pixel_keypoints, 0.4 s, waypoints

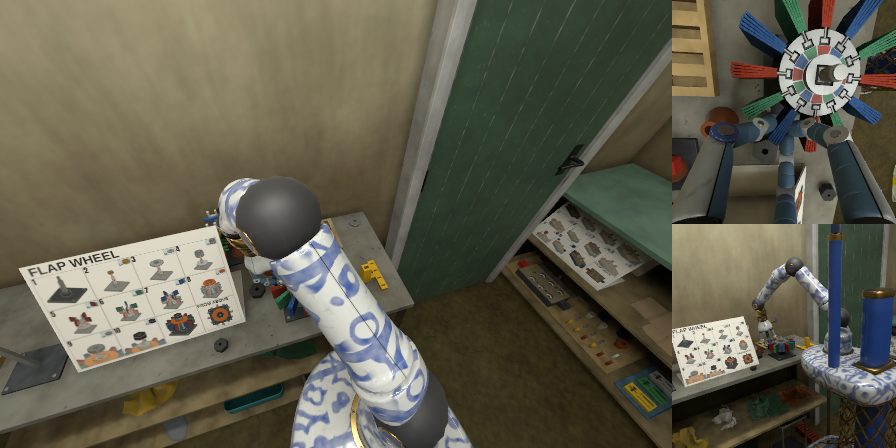R -174 161 759, 22 67 71, -16 74 -65, 11, tips 0 -18 146, 8 8 144, -8 8 143. Base. Camera 748, 0 -70 -72

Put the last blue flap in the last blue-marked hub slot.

R420538480440563491435585477t500495500i510504502m489503502 B500500500
